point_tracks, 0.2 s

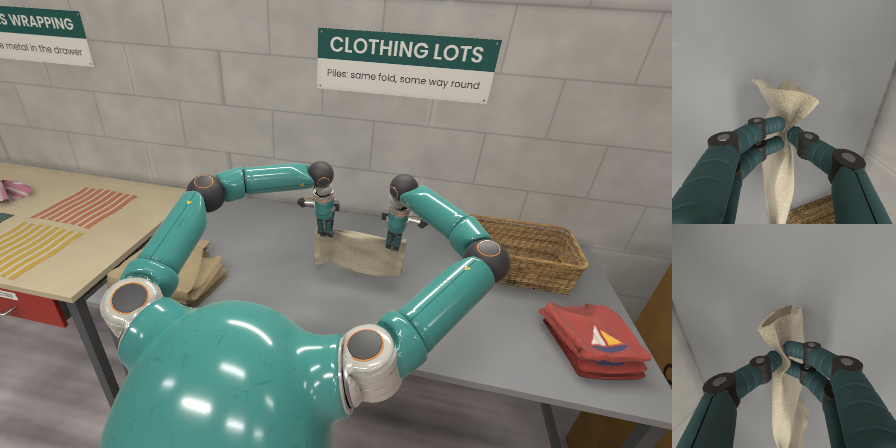R 175 57 1195, 0 64 77, -25 74 -62, 0, tips 0 -10 145, 12 7 144, -12 5 147. L -22 19 1236, 8 65 75, 25 -75 62, 1, tips 0 11 145, 12 -7 145, -12 -7 145. Base. Camera 828, 4 -85 -52
0: (397.3, 215.7, 1.103)
1: (392.9, 239.1, 1.202)
2: (391.8, 244.1, 1.189)
3: (0.000, -0.010, 0.145)
4: (0.012, 0.007, 0.144)
5: (-0.012, 0.005, 0.147)
10: (324.1, 202.6, 1.145)
11: (329.0, 226.5, 1.242)
12: (327.3, 231.5, 1.229)
13: (0.000, 0.011, 0.145)
14: (0.012, -0.007, 0.145)
15: (-0.012, -0.007, 0.145)
base: (0.000, 0.000, 0.000)

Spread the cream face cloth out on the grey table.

0: (398.1, 210.3, 1.109)
1: (393.9, 231.8, 1.211)
2: (392.9, 237.0, 1.200)
3: (0.000, 0.015, 0.131)
4: (0.012, -0.006, 0.138)
5: (-0.012, -0.016, 0.135)
10: (325.0, 198.1, 1.148)
11: (330.2, 220.0, 1.249)
12: (328.6, 225.0, 1.238)
13: (0.000, -0.015, 0.130)
14: (0.012, 0.011, 0.137)
15: (-0.012, 0.010, 0.137)
